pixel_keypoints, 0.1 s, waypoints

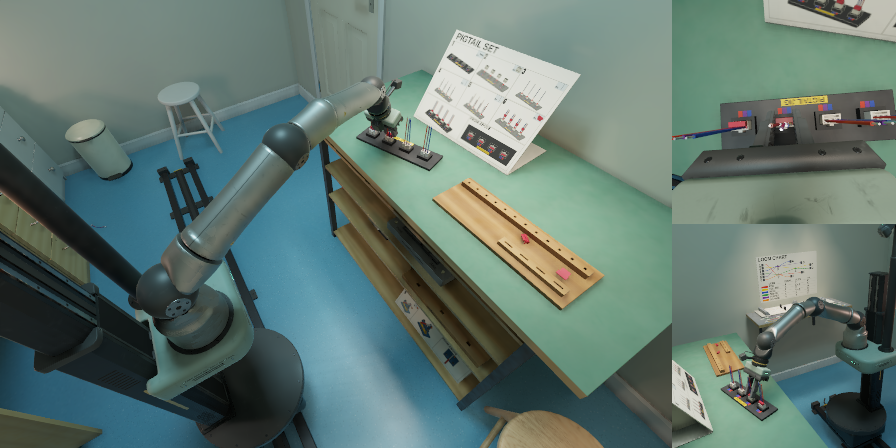R 185 -314 1076, 39 24 89, 75 47 -46, 24. Base. Camera 697, -8 -63 -77

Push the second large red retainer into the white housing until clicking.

R544336510551365504556367514 B500501500
